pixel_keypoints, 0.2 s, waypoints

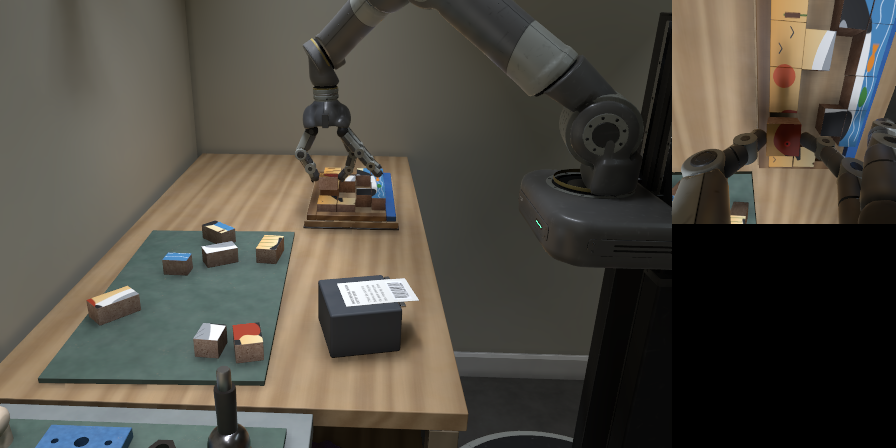R -17 -125 1466, 3 94 34, 100 -2 -5, 42, tips 0 -35 176, 30 116 164, 0 31 178, -30 118 163. Base. Camera 527, 0 -93 -37

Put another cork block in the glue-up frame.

R491351503483423502503423503t500502500i500504497m500497500r500502499 B500500499
